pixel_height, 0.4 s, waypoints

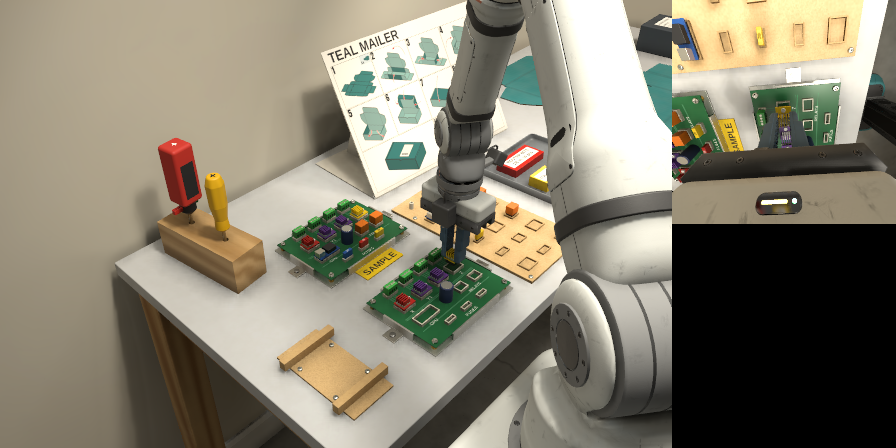R 166 667 823, 0 100 0, 70 0 -71, 15. Base. Camera 715, -2 59 81, 100 4 0

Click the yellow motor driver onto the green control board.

R452252044500500500485 B499500500
